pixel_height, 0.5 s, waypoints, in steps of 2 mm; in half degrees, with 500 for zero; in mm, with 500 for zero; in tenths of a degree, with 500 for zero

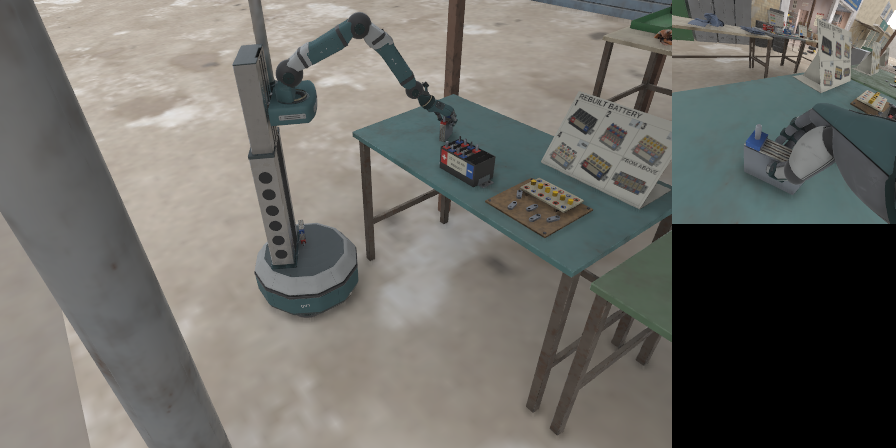R 417 999 1999, 24 89 39, 86 0 -52, 29, tips 15 24 124, 21 67 125, 4 67 125. Base. Camera 1919, -5 61 79, 100 9 0

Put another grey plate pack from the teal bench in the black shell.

R446120461500500500480t502517496i499488498m501492499 B500500500
